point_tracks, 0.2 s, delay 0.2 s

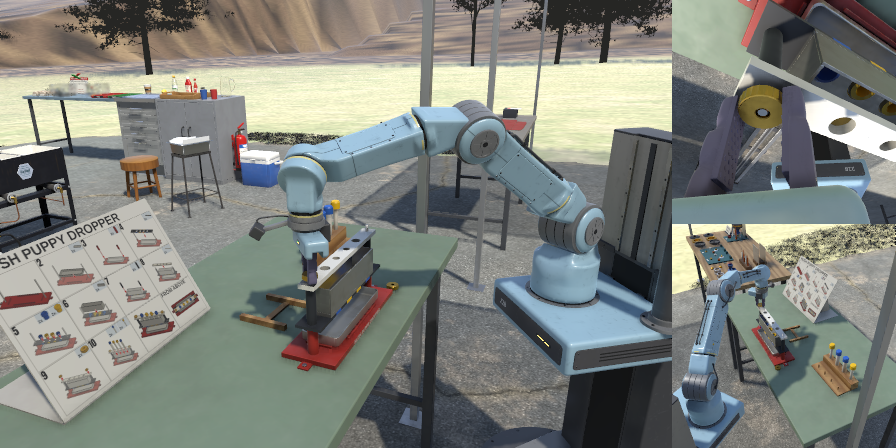R -54 90 988, 1 95 32, -30 -30 91, 27. Camera 596, -2 -94 -33
0: (304.8, 209.9, 0.950)
1: (309.9, 274.5, 0.967)
2: (303.8, 265.1, 1.009)

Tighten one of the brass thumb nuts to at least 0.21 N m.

0: (304.8, 208.8, 0.954)
1: (310.3, 274.9, 0.964)
2: (303.2, 262.2, 1.022)
